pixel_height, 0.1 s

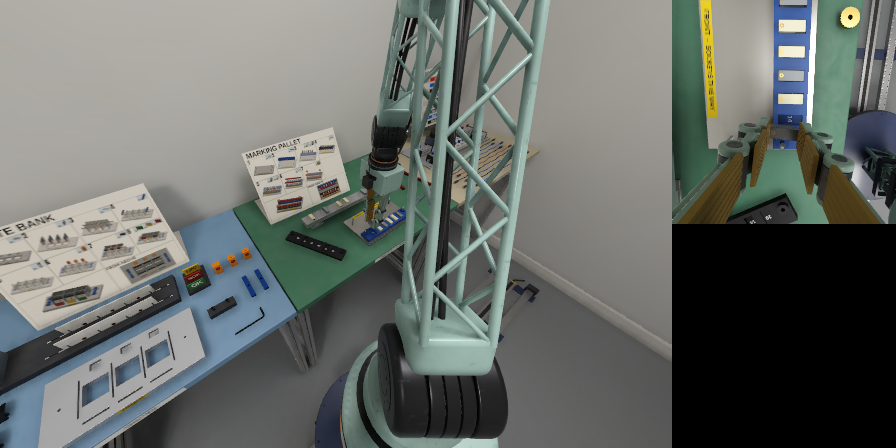R 140 623 637, -1 100 0, 52 1 -85, 33. Camera 717, 0 71 70, 100 0 0

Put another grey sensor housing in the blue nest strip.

R374221079500487499494
